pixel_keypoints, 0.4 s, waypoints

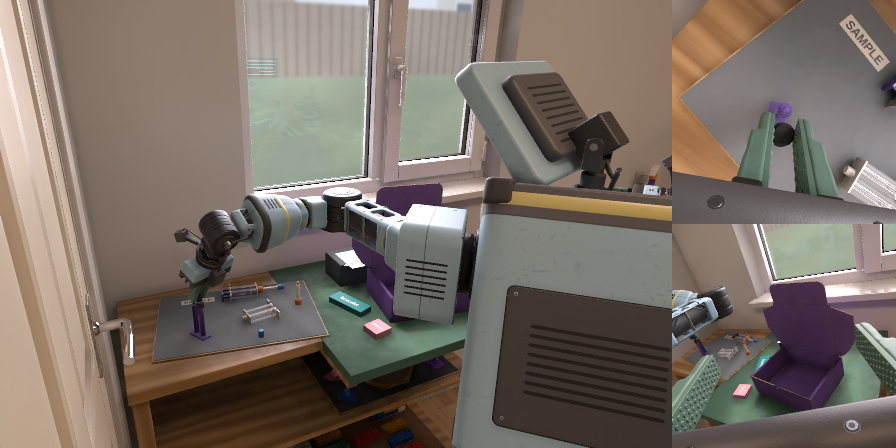R 576 -64 1039, -83 -14 54, 56 -25 79, 110. L -329 167 1106, -39 72 57, 59 -28 76, 17. Base. Camera 1484, 1 -93 -36

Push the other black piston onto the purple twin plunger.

L373552502364600496358605507 B500500500
